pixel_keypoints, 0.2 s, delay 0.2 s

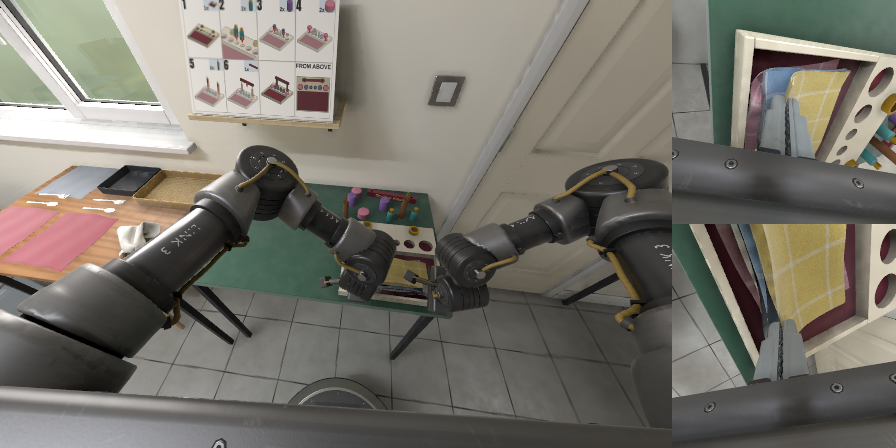R 266 187 652, 7 25 97, 14 -96 24, 2. L 67 166 673, 8 24 97, 14 -96 23, 2. Base. Head 3 49. Camera 1446, 0 -66 -75

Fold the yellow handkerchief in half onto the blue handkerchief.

R605598503590599504590592500 L522583502520579500521586503
